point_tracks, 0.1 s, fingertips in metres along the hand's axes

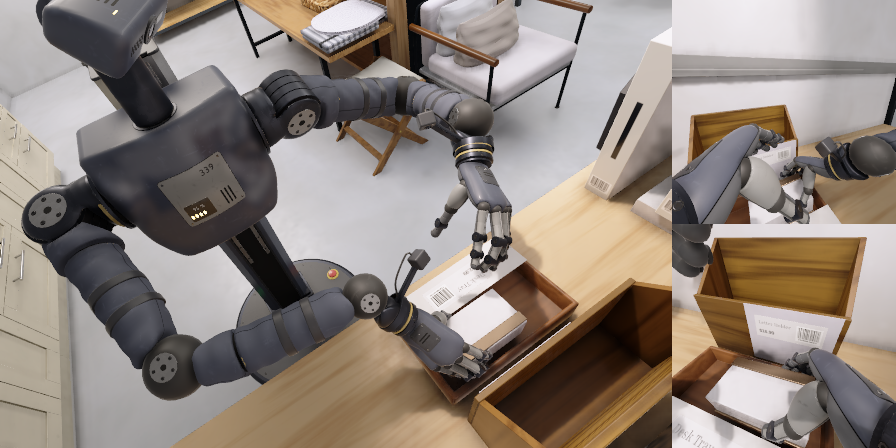R 235 205 661, 65 20 74, 52 60 -61, 78, tips 15 0 125, 21 93 126, 4 94 125, -13 93 121, -28 97 106. L 197 35 592, -30 90 30, -34 -40 85, 96, tips 15 10 124, 21 -103 125, 4 -104 126, -13 -105 122, -28 -101 104. Camera 760, -22 -61 -77
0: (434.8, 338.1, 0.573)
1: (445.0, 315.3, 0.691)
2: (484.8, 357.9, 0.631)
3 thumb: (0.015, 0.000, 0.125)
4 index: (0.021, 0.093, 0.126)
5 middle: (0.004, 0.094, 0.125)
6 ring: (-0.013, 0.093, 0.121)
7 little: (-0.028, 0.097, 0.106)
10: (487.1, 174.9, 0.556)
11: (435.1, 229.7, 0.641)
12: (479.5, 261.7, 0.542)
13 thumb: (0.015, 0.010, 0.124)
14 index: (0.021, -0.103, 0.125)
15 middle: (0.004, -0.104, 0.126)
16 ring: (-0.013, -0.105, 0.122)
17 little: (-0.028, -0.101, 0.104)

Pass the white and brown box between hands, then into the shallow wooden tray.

0: (434.3, 339.5, 0.580)
1: (447.5, 319.7, 0.694)
2: (480.8, 355.3, 0.642)
3 thumb: (0.014, 0.027, 0.124)
4 index: (0.020, 0.080, 0.126)
5 middle: (0.004, 0.088, 0.125)
6 ring: (-0.012, 0.089, 0.122)
7 little: (-0.028, 0.096, 0.107)
10: (487.0, 174.7, 0.556)
11: (435.0, 229.5, 0.641)
12: (479.3, 261.4, 0.542)
14 index: (0.021, -0.104, 0.125)
17 little: (-0.028, -0.103, 0.104)
